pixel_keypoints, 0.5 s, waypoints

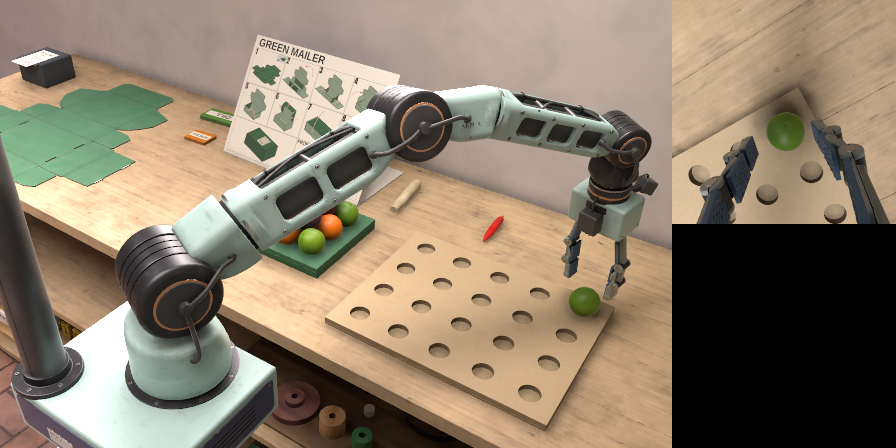R 443 91 1202, 8 77 63, 64 44 -63, 67. Base. Camera 842, 0 -83 -56

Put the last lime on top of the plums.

R757527519727585517768622518 B500500500
